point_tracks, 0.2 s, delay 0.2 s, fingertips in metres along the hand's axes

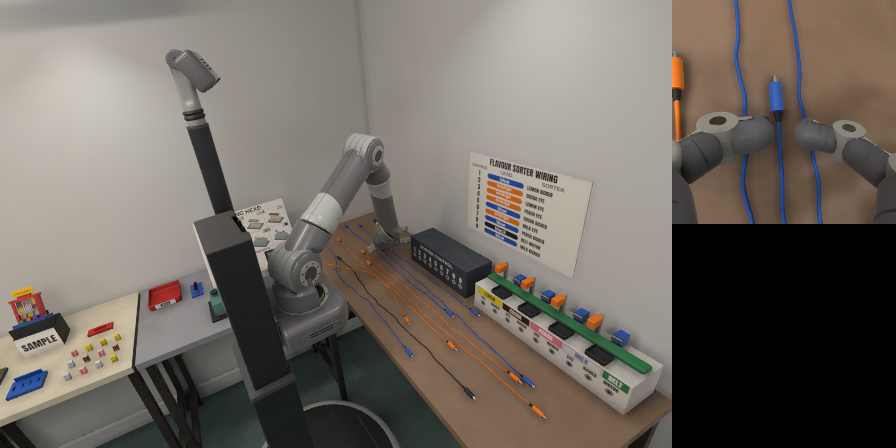R 220 99 1599, 7 28 96, 91 -41 6, 13, tips 0 -19 157, 30 122 159, 0 17 160, -30 124 157. Base. Camera 882, -14 -88 -45
0: (384.8, 238.3, 1.484)
1: (379.7, 246.1, 1.598)
2: (386.2, 243.0, 1.600)
3 thumb: (0.000, -0.019, 0.157)
4 index: (0.030, 0.122, 0.159)
5 middle: (0.000, 0.017, 0.160)
6 ring: (-0.030, 0.124, 0.157)
base: (0.000, 0.000, 0.000)

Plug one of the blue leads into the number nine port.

0: (387.8, 239.3, 1.481)
1: (380.7, 246.5, 1.595)
2: (387.3, 243.7, 1.598)
4 index: (0.030, 0.125, 0.156)
5 middle: (0.000, 0.017, 0.161)
